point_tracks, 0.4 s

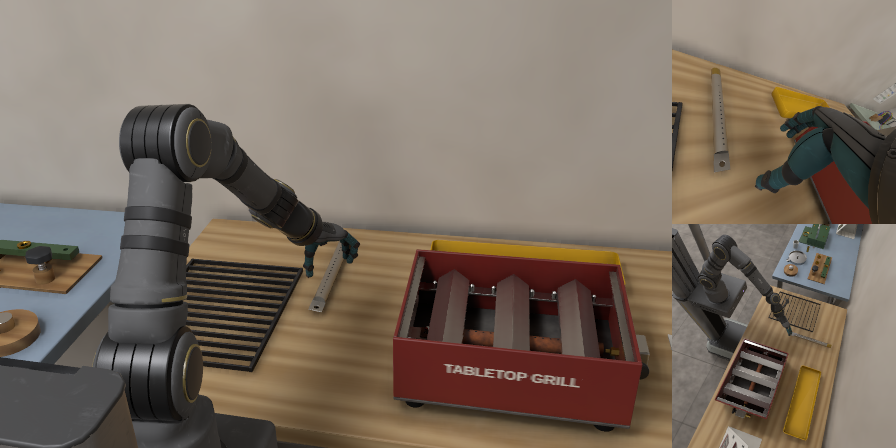R -13 72 1291, 1 78 63, 85 -34 40, 67, tips 12 -1 104, 20 79 106, 5 79 105. Base. Camera 1621, -4 -88 -47
0: (326.6, 210.5, 1.215)
1: (307.1, 271.5, 1.273)
2: (348.5, 254.2, 1.308)
3: (0.012, -0.001, 0.104)
4: (0.020, 0.079, 0.106)
5: (0.005, 0.079, 0.105)
base: (0.000, 0.000, 0.000)

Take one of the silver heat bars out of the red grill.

0: (375.5, 204.0, 1.147)
1: (351.2, 260.9, 1.223)
2: (400.4, 251.2, 1.234)
3: (0.013, 0.000, 0.105)
4: (0.020, 0.080, 0.106)
